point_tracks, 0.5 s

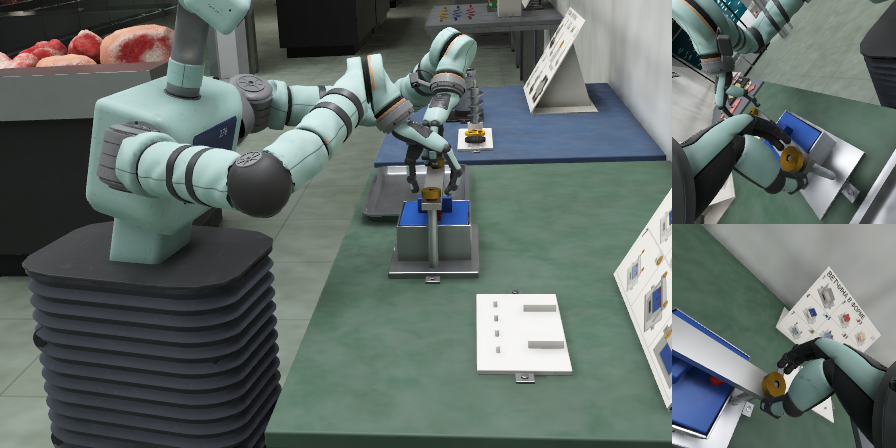R 156 -60 1451, 7 95 31, 93 5 -36, 43, tips 13 11 104, 20 67 105, 6 68 105. L 182 -124 1642, 6 95 31, 36 -31 88, 43, tips 13 -12 104, 20 -67 105, 5 -67 105. Base. Camera 558, -6 -95 -31
0: (428.6, 112.9, 1.413)
1: (412.4, 185.1, 1.463)
2: (450.2, 186.6, 1.440)
3: (0.013, 0.011, 0.104)
4: (0.020, 0.067, 0.105)
5: (0.006, 0.068, 0.105)
10: (432.4, 90.2, 1.605)
11: (438.7, 151.2, 1.669)
12: (429.8, 159.5, 1.614)
13: (0.013, -0.012, 0.104)
14: (0.020, -0.067, 0.105)
15: (0.005, -0.067, 0.105)
base: (0.000, 0.000, 0.000)

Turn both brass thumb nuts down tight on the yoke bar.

0: (411.4, 71.3, 1.378)
1: (393.5, 147.7, 1.422)
2: (435.6, 146.6, 1.410)
3: (0.013, 0.010, 0.104)
4: (0.020, 0.069, 0.105)
5: (0.006, 0.069, 0.105)
10: (420.4, 49.5, 1.603)
11: (424.3, 111.9, 1.671)
12: (421.4, 119.3, 1.609)
13: (0.012, -0.010, 0.104)
14: (0.020, -0.068, 0.105)
15: (0.005, -0.069, 0.105)
